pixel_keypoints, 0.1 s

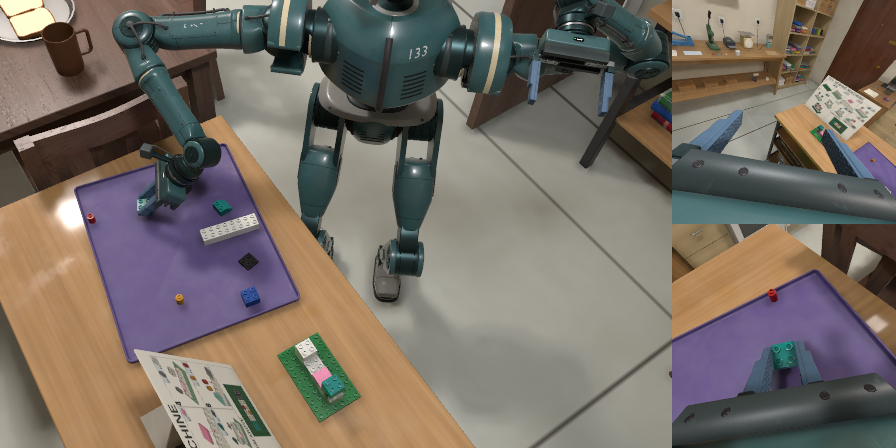R -425 -45 1485, -71 48 50, -17 -82 55, 30. L 396 -208 1142, -18 96 -23, -98 -18 3, 110. Base. Camera 1264, 6 -56 -82

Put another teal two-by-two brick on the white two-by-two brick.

R349427488318481490316470479 L735224500 B500500500
